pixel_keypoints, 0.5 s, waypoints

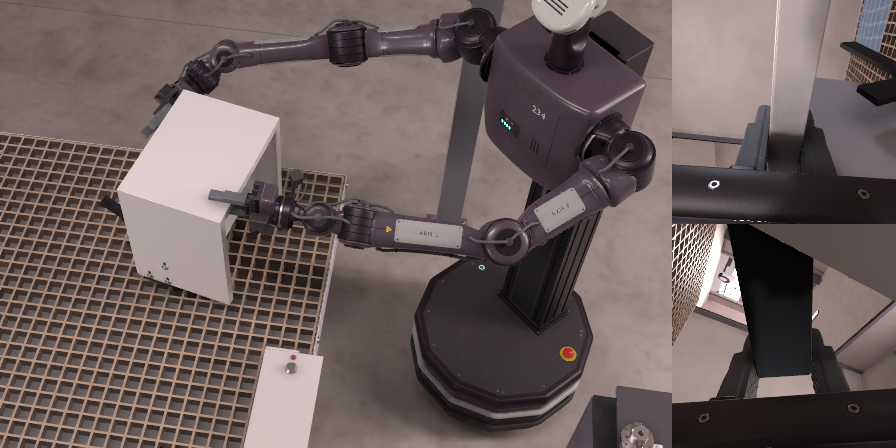R -411 -212 2125, -47 63 -61, 51 -37 -77, 34. L -236 -47 1880, -98 -18 5, -6 59 81, 19. Camera 1812, 2 -60 -80

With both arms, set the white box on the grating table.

R346320505314367499318361512 L441486508382475504381465512
